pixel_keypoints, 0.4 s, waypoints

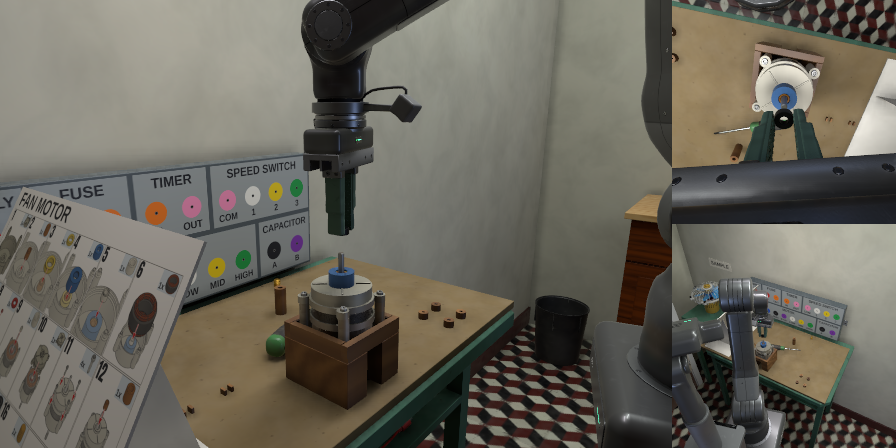R 7 -2 607, 1 97 24, -43 22 -88, 19. Base. Camera 381, -1 -97 -24

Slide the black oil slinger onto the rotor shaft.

R503378506507514494501520521 B500500500
